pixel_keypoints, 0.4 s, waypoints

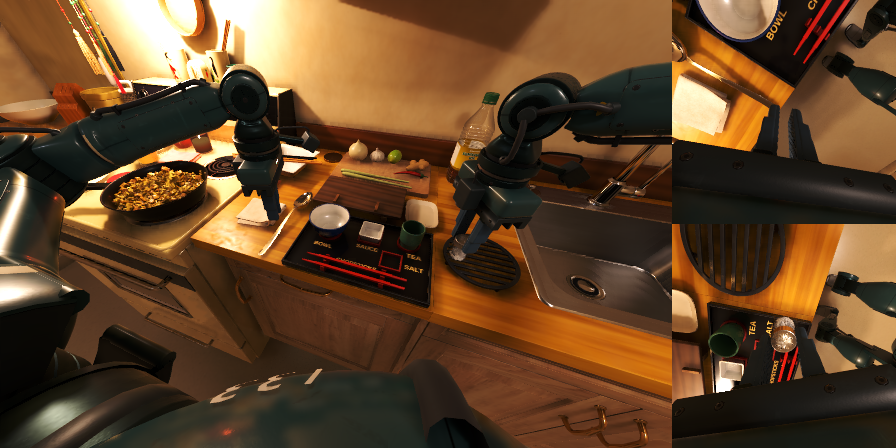R 224 25 390, 0 74 67, 9 67 -74, 28. L -124 -27 452, 0 74 67, 1 67 -74, 13. Base. Head 20 42. Camera 422, 0 -74 -67

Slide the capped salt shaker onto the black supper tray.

R607430617582502583589524607 L404381513419475511422460511
